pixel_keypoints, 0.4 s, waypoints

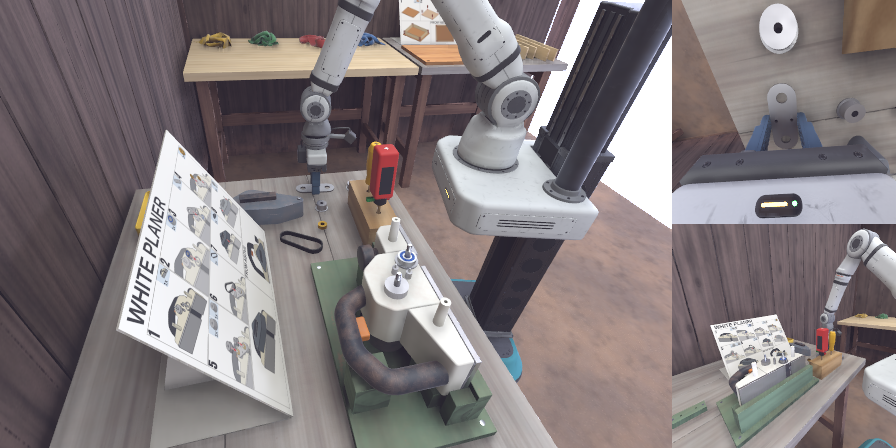R -57 -105 982, -4 78 63, 13 63 -77, 37. Base. Camera 537, 4 -78 -63

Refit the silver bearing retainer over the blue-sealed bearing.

R479375492478432479479439507 B500500500
